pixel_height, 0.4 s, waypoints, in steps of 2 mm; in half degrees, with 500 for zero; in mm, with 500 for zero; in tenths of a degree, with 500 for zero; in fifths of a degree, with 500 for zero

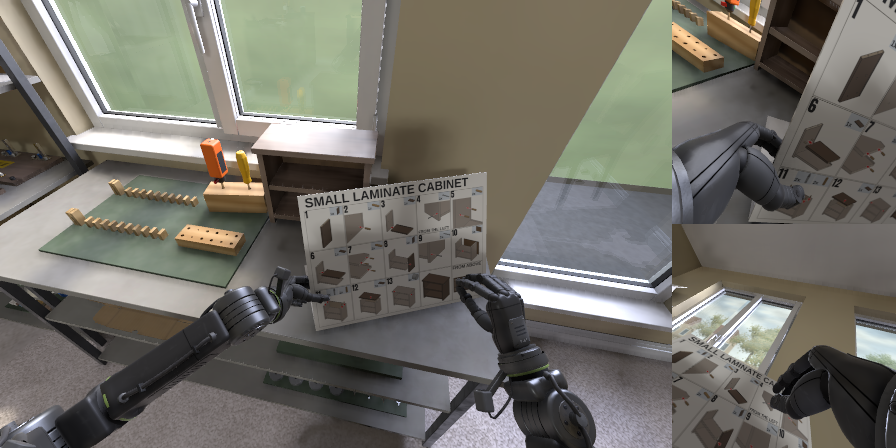R 221 411 294, -37 29 88, 4 -95 32, 2, tips 13 31 105, 18 46 106, 3 45 105, -11 46 102, -23 47 91. L -34 521 358, 86 48 19, 40 -39 -83, 36, tips 13 -15 104, 20 -64 105, 6 -64 105, -8 -34 55, -18 -33 49. Base. Head 12 42. Camera 1342, 0 67 74, 100 0 0

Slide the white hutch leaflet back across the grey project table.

R462285465500500500540t500479500i500522500m500523500r500520500l499520501 L304289419500500500533t500516500i500483500m500483500r500500500l500500500 B500499500 E499500
